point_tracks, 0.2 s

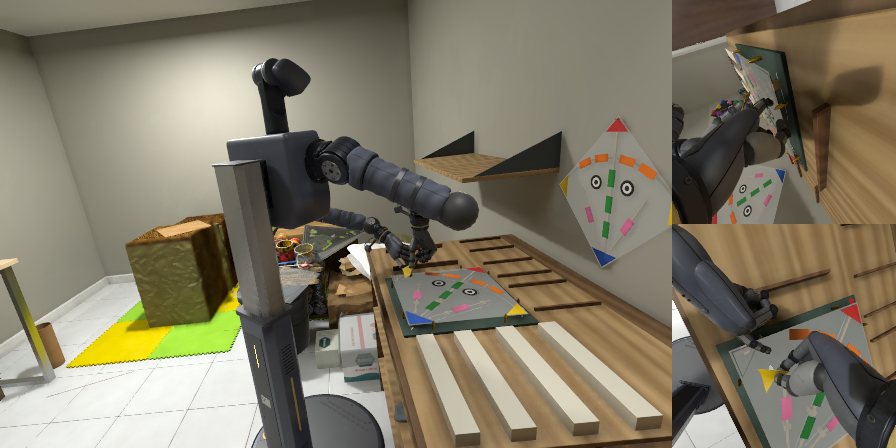R 272 146 1184, -38 92 -7, 74 35 57, 0, tips 15 40 124, 17 51 125, 7 45 63, -10 43 55, -22 42 51. L 309 139 1305, 93 35 5, 14 -50 85, 0, tips 33 -78 95, 25 -141 100, 5 -41 64, -10 -37 61, -22 -37 55. Base. Camera 1427, -11 -96 -27
0: (424.3, 233.1, 1.192)
1: (410.2, 263.6, 1.178)
2: (413.7, 265.2, 1.189)
3: (0.015, 0.040, 0.124)
4: (0.017, 0.051, 0.125)
5: (0.007, 0.045, 0.063)
6: (-0.010, 0.043, 0.055)
7: (-0.022, 0.042, 0.051)
10: (385.6, 248.0, 1.299)
11: (414.0, 257.2, 1.314)
12: (414.3, 260.2, 1.297)
13: (0.033, -0.078, 0.095)
14: (0.025, -0.141, 0.100)
15: (0.005, -0.041, 0.064)
16: (-0.010, -0.037, 0.061)
17: (-0.022, -0.037, 0.055)
base: (0.000, 0.000, 0.000)

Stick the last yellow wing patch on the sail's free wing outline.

0: (424.3, 231.8, 1.191)
1: (410.2, 262.4, 1.177)
2: (413.7, 264.0, 1.188)
3: (0.016, 0.049, 0.122)
4: (0.019, 0.043, 0.123)
6: (-0.010, 0.043, 0.056)
7: (-0.021, 0.041, 0.051)
10: (385.9, 248.0, 1.299)
11: (414.2, 257.1, 1.314)
12: (414.6, 260.1, 1.297)
14: (0.022, -0.136, 0.105)
